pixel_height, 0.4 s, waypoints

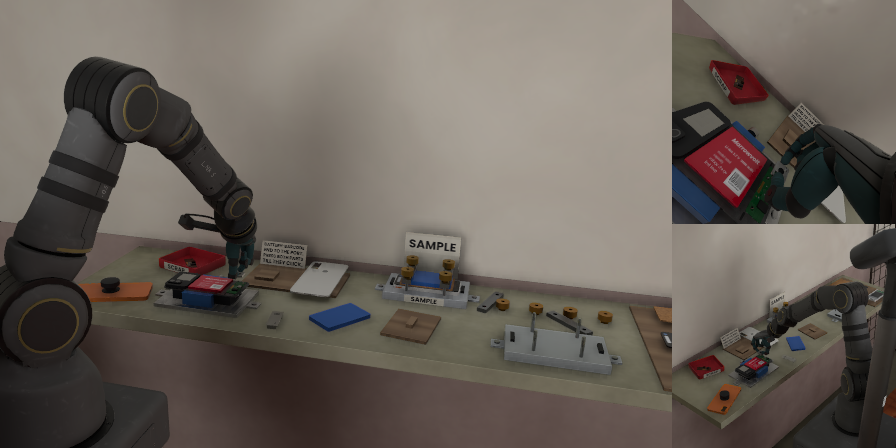R -170 463 1123, -8 100 2, 25 0 97, 7, tips 15 25 91, 15 51 92, 6 37 54. Base. Camera 512, 1 30 95, 100 -2 0

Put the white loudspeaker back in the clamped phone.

R238278043500500502493t501504498i501496498m500500500 B500500500
